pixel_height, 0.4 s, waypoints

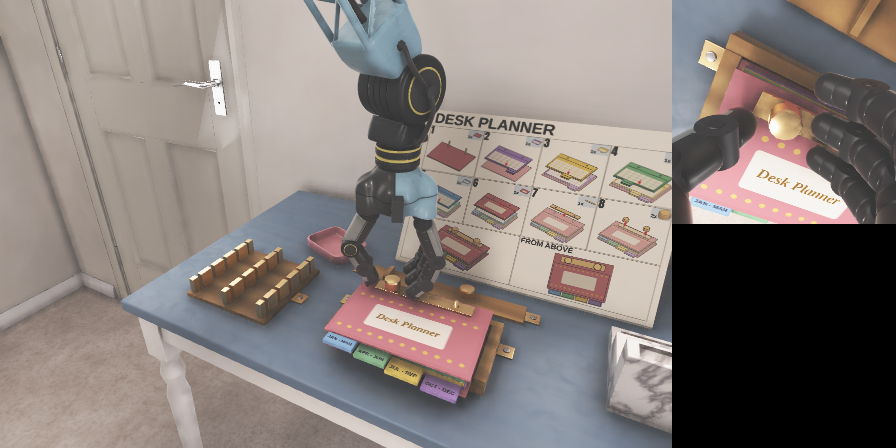R 80 369 550, 0 100 0, 100 0 -9, 39, tips 0 -32 176, 30 29 178, 0 30 178, -30 29 178. Base. Camera 450, -1 46 89, 100 2 0

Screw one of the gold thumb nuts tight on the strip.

R391273081500400501501t500500500i500499500m500501500r500500500 B500500500
